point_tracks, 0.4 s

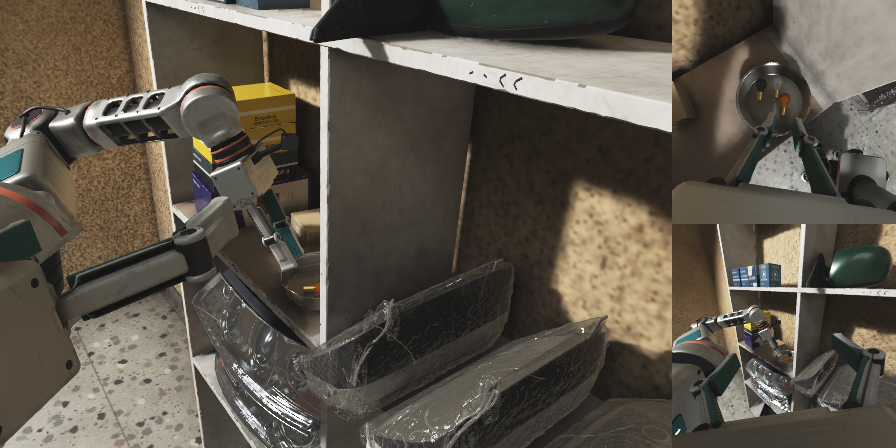R -144 1 369, 22 -38 90, 96 -9 -27, 144. L -77 48 896, 43 84 32, -20 44 -87, 29. Camera 539, 2 -89 -45
0: (-20.3, 319.2, 0.262)
1: (25.6, 234.8, 0.392)
2: (232.1, 212.7, 0.347)
10: (253.5, 189.2, 0.857)
11: (284.0, 259.7, 0.874)
12: (292.4, 245.1, 0.917)

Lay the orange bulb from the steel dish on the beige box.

0: (-20.1, 319.0, 0.262)
1: (25.6, 234.7, 0.392)
2: (232.1, 212.6, 0.347)
10: (263.2, 206.4, 0.868)
11: (293.6, 275.4, 0.886)
12: (301.2, 260.1, 0.930)
